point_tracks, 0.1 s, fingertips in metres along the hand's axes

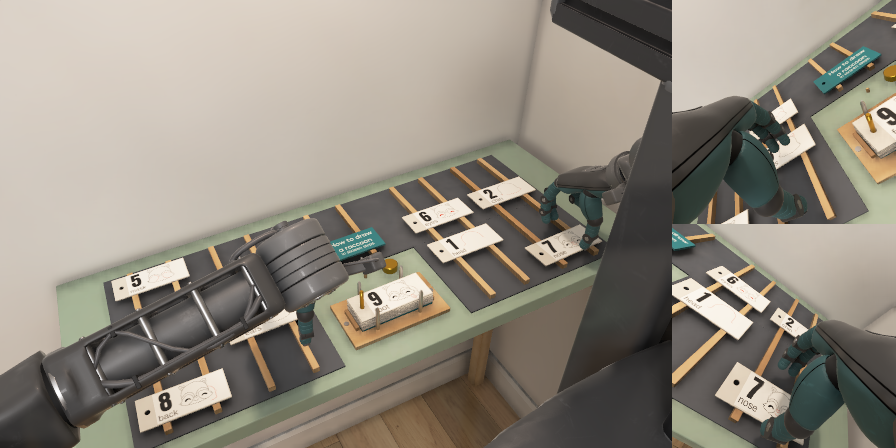R 374 6 900, 5 76 65, -44 -57 69, 61, tips 15 9 125, 24 85 126, 7 85 125, -10 40 66. L -57 125 753, 4 76 65, 43 57 -70, 61, tips 15 -9 124, 24 -85 126, 6 -85 125, -10 -40 66. Base. Camera 1469, -6 -77 -63
0: (584.8, 165.5, 0.822)
1: (585.4, 241.5, 0.872)
2: (549.0, 212.8, 0.928)
3 thumb: (0.015, 0.009, 0.125)
4 index: (0.024, 0.085, 0.126)
5 middle: (0.007, 0.085, 0.125)
6 ring: (-0.010, 0.040, 0.066)
10: (284.1, 250.4, 0.676)
11: (304.7, 336.6, 0.725)
12: (282.1, 295.3, 0.782)
13 thumb: (0.015, -0.009, 0.124)
14 index: (0.024, -0.085, 0.126)
15 middle: (0.006, -0.085, 0.125)
16 ring: (-0.010, -0.040, 0.066)
base: (0.000, 0.000, 0.000)

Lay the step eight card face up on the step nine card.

0: (584.8, 165.2, 0.822)
1: (585.7, 241.4, 0.872)
2: (549.0, 212.5, 0.928)
6 ring: (-0.010, 0.040, 0.065)
10: (241.4, 269.7, 0.660)
11: (265.0, 356.9, 0.709)
12: (245.7, 312.9, 0.766)
13 thumb: (0.015, -0.008, 0.124)
14 index: (0.024, -0.086, 0.126)
16 ring: (-0.010, -0.040, 0.065)
